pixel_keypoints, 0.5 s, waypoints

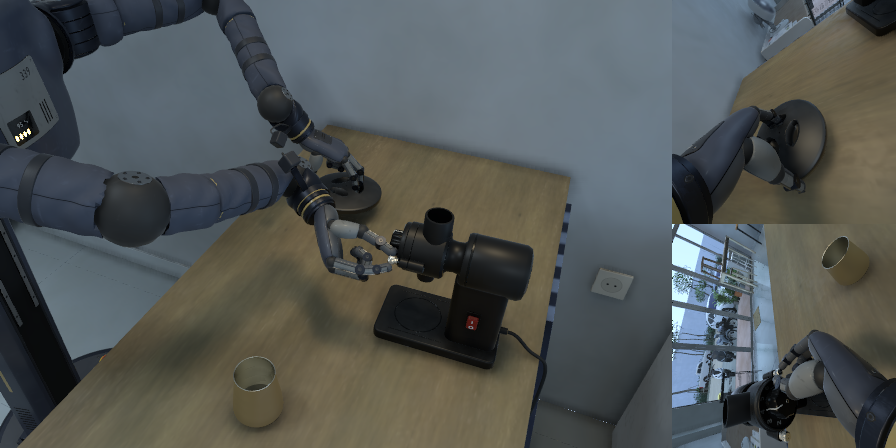R 75 53 828, 94 23 -27, -31 90 -31, 2, tips 15 34 124, 16 59 125, 6 43 74, -10 40 66, -21 39 60. L -6 -79 1190, 7 79 61, -100 1 10, 88, tips 15 8 124, 24 -95 125, 6 -97 126, -10 -42 56, -22 -42 51. Base. Camera 717, 1 -79 -61

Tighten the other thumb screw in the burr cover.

R476524499549543494546560504t500510497i501489497m500500497r500501498l500500498 L492372500475445499518444500t500480503i500513501m497509500r500500500l501500500 B500500500
